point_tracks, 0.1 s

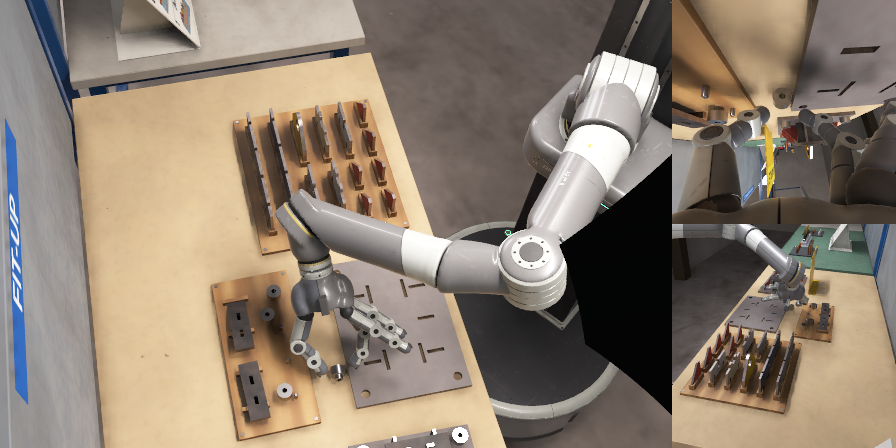R 2 249 1539, 20 93 30, 98 -22 2, 39, tips 0 -32 176, 30 125 157, 0 30 178, -30 125 157. Base. Camera 1477, 3 -53 -85
0: (322.6, 300.2, 1.503)
1: (320.4, 363.1, 1.539)
2: (351.8, 356.0, 1.540)
3: (0.000, -0.032, 0.176)
4: (0.030, 0.125, 0.157)
5: (0.000, 0.030, 0.178)
6: (-0.030, 0.125, 0.157)
base: (0.000, 0.000, 0.000)

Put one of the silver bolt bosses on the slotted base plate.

0: (322.4, 304.0, 1.516)
1: (320.2, 366.3, 1.552)
2: (351.5, 359.2, 1.553)
4: (0.030, 0.124, 0.157)
5: (0.000, 0.031, 0.178)
6: (-0.030, 0.124, 0.157)
